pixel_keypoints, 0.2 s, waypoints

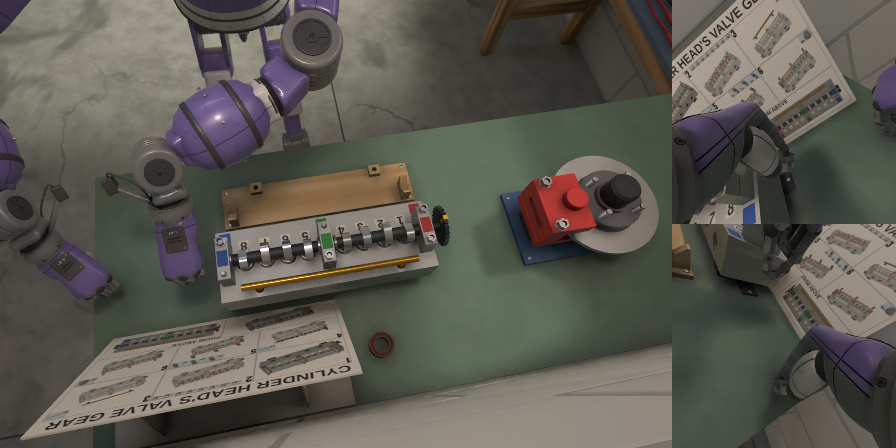R -431 113 855, -3 36 93, 77 60 -21, 0, tips 15 37 124, 16 60 126, 6 45 63, -10 43 55. L -261 83 792, -3 37 93, -19 -91 36, 0, tips 15 -36 124, 16 -60 125, 7 -44 63, -10 -42 57. Base. Camera 868, 3 -36 -93

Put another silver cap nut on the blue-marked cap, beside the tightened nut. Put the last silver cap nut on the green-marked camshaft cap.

R245553464275577468280585469t501512496i502488496m500500500r500500500 L323516424348547435348560436t501490497i501509497m500499499r500499499
